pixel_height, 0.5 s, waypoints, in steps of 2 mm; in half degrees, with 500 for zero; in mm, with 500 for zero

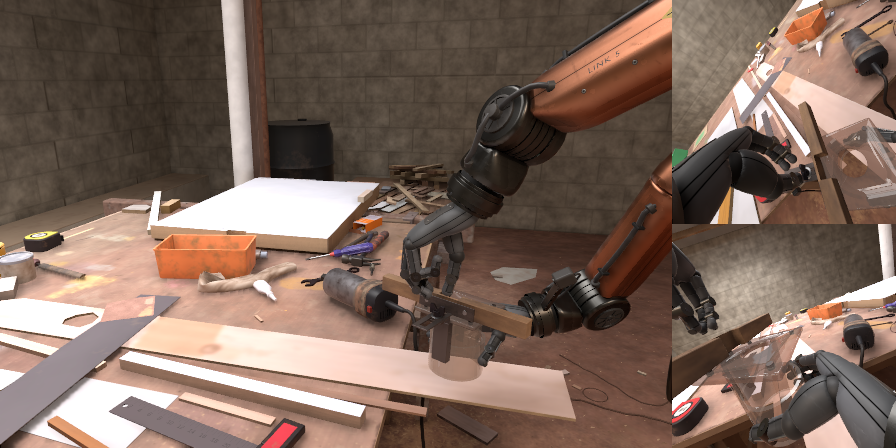R 167 359 603, -71 34 -62, -66 -1 75, 71, tips 11 -2 104, 17 81 105, 3 81 105, -11 80 102. L 124 249 559, 13 99 -3, 96 -14 -26, 11, tips 13 -28 105, 20 -51 106, 6 -51 106, -9 -34 55. Camera 1175, 0 28 96, 100 1 0

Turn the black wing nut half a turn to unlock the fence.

R456345408500500500485t503538497i499477500m500489500r500494500 L436287463500403500501t500501500i500500500m500500500r500500500
